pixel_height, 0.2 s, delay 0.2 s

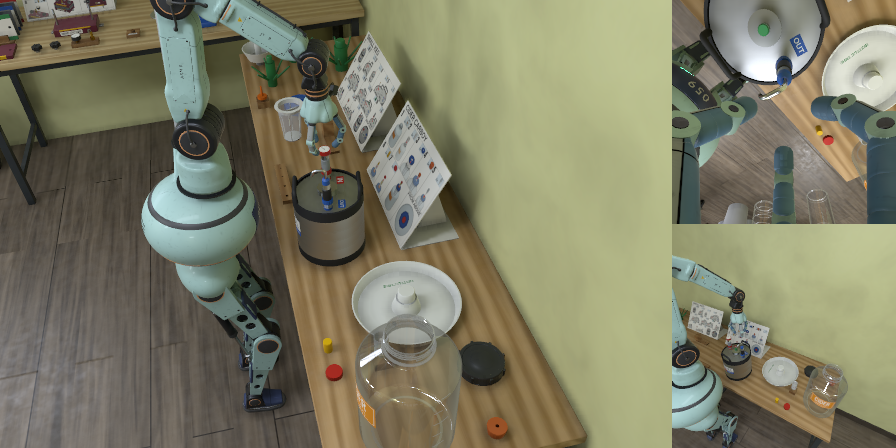R -98 1024 1437, 1 100 0, 56 0 -83, 50, tips 0 -33 147, 29 17 146, -28 16 147. Base. Camera 1460, -4 67 74, 100 6 0

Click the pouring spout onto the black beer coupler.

R321141443500500500499t500500500i500500500m500500500
